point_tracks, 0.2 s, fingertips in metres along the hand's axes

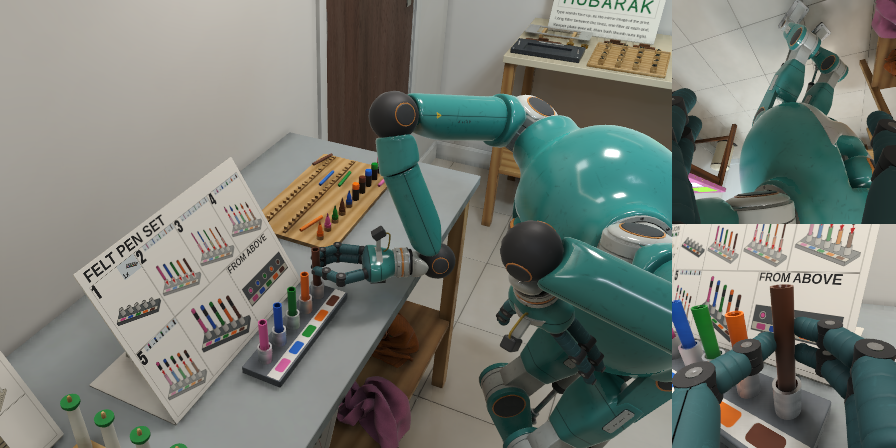R -33 84 1300, -100 5 -6, -7 -56 82, 10, tips 0 -13 145, 12 14 146, -12 14 146. L 305 172 955, 31 60 74, -68 -40 61, 126, tips 0 75 145, 12 -74 147, -12 -74 147. Base. Camera 888, 0 -83 -56
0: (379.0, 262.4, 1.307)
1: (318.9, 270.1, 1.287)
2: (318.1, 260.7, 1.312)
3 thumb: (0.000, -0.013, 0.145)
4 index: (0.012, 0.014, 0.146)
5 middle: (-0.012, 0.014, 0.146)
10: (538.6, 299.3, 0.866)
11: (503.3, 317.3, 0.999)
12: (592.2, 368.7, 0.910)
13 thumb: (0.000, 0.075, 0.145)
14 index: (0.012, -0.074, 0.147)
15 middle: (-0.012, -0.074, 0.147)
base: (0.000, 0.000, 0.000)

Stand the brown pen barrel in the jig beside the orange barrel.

0: (378.8, 266.7, 1.313)
1: (318.9, 272.9, 1.298)
2: (318.4, 266.6, 1.315)
3 thumb: (0.000, 0.003, 0.137)
4 index: (0.012, -0.001, 0.140)
5 middle: (-0.012, -0.001, 0.140)
10: (538.8, 298.9, 0.866)
11: (503.3, 317.0, 0.999)
12: (592.2, 368.4, 0.910)
